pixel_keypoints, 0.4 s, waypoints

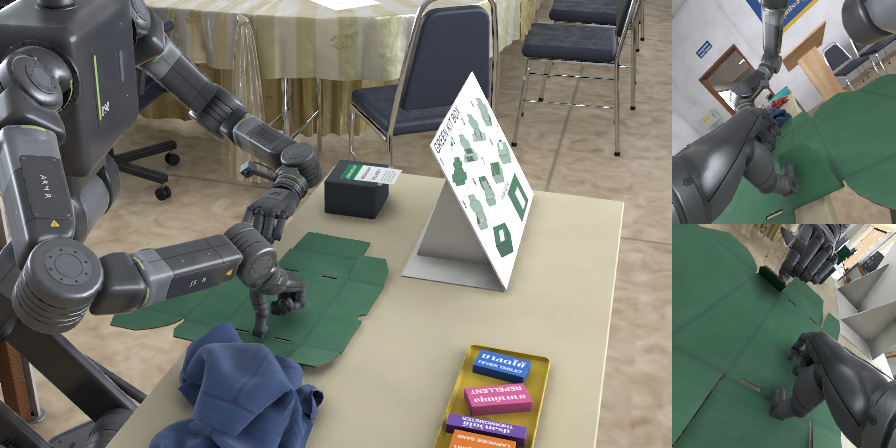R -108 170 1575, 1 89 45, 36 -42 83, 29, tips 16 16 107, 16 77 107, 6 43 74, -10 40 66, -22 39 60. L -151 58 1686, -21 97 -10, 29 16 94, 29, tips 15 -17 107, 16 -78 108, 6 -44 74, -10 -40 66, -21 -39 60. Base. Camera 869, 0 -89 -46

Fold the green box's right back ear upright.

R432563502427667501441643504t499499501i499503502m500500501r499500500l501500500 L426478500418576500407572500t501500500i500500500m500500500r499500500l501500500 B500500500
